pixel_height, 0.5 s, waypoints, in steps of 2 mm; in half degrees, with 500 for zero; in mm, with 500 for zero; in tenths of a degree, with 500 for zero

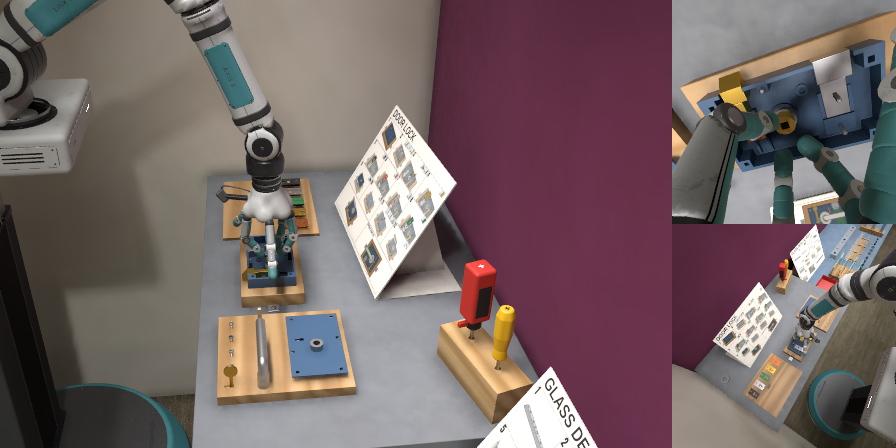R -124 813 1258, 2 100 0, 91 -2 42, 26, tips 0 -21 147, 112 -37 130, 12 17 147, -13 17 146, -113 -37 129. Base. Camera 1713, 1 51 86, 100 -2 0

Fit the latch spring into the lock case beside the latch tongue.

R270236450500465500496t500503500i500500499m499499500r501500500l501500500 B500500500
